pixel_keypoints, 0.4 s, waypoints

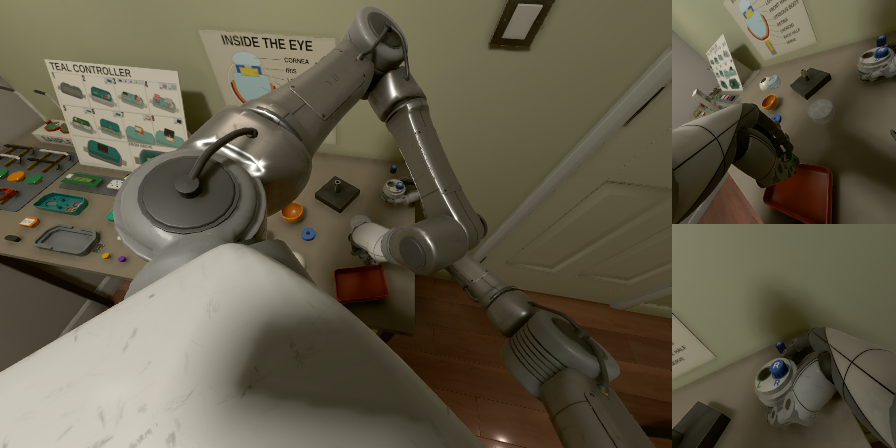R 197 -111 814, -75 -10 65, 52 -69 50, 65, tips 11 6 134, 26 87 135, 7 89 135, -11 47 60. L 79 76 586, 1 58 82, 69 59 -42, 15, tips 16 -35 134, 25 -66 136, 6 -65 135, -11 -46 60. Base. Head 50 54. Camera 624, 0 -58 -81

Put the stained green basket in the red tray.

R594449500554459505562439496t503517500i499490499m500491499r500500500 L531543528529582530522575515t500492498i499505499m500502499r500500500 B500500500
